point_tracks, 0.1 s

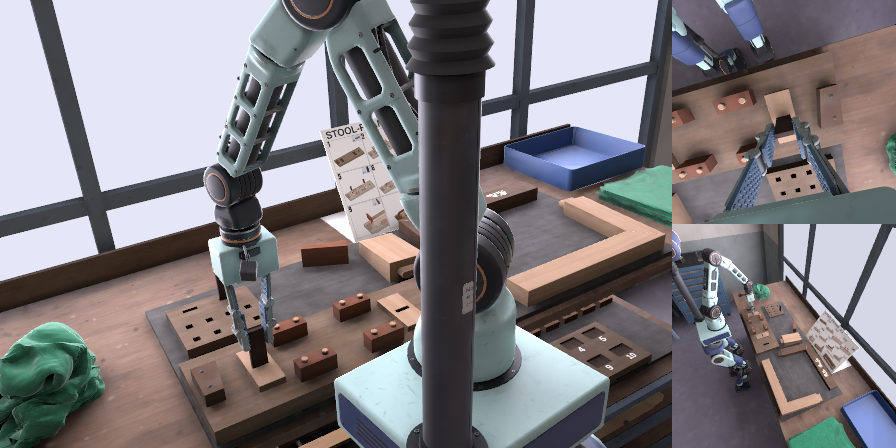R -138 186 1054, 6 90 43, -87 26 -41, 30. Base. Camera 731, -7 -90 -43
0: (245.6, 271.2, 1.003)
1: (267.8, 327.5, 1.065)
2: (240.5, 337.2, 1.044)
base: (0.000, 0.000, 0.000)

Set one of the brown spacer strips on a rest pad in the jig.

0: (245.7, 272.1, 1.004)
1: (270.3, 327.5, 1.067)
2: (238.2, 338.9, 1.043)
